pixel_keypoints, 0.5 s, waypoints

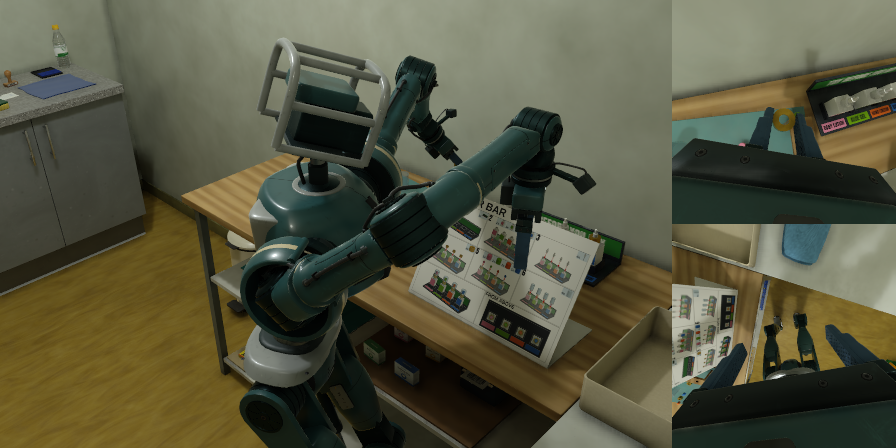R 321 32 1174, 4 86 50, -30 49 -82, 110. L 367 -184 2060, 64 55 54, 30 47 -83, 29. Base. Camera 1073, -4 -86 -50

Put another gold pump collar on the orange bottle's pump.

R691431502687497502681554502 L597372502621410507618406496 B560471411
